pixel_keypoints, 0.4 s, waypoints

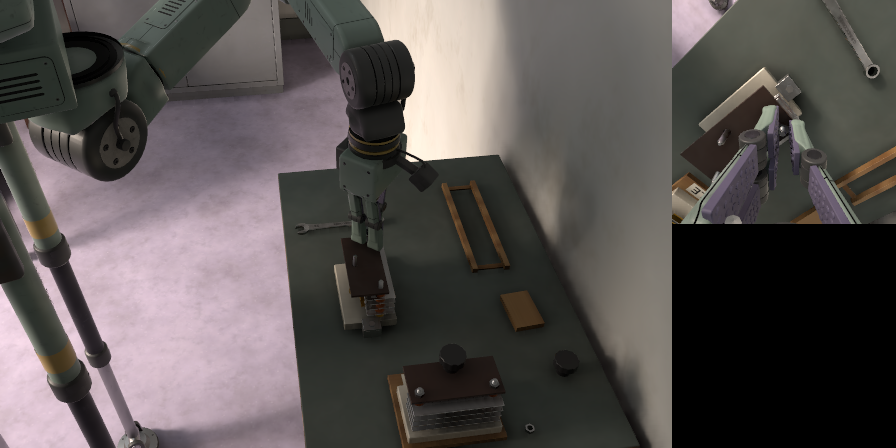R 48 9 953, 1 73 68, 53 -58 61, 8. Base. Camera 1528, -1 -73 -69

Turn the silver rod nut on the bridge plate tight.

R537408499528512508542508493 B500500500
